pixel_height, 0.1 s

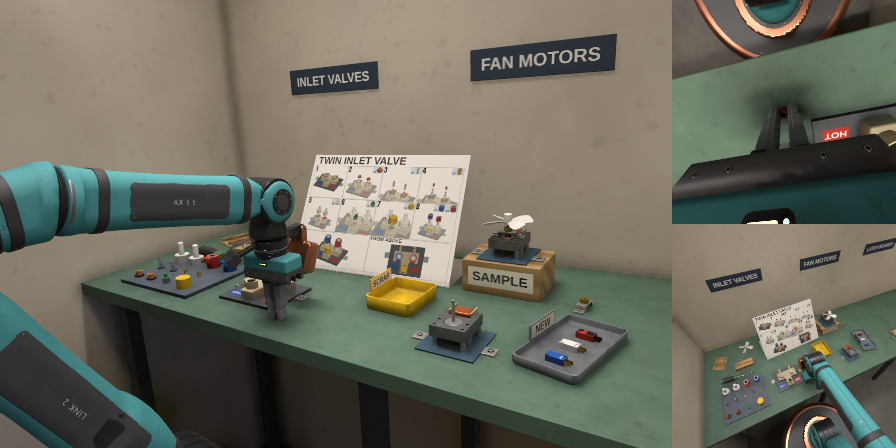R -141 398 917, 0 100 0, -82 0 58, 12. Camera 411, -2 24 97, 100 7 0

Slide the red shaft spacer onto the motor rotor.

R276308022500500500489
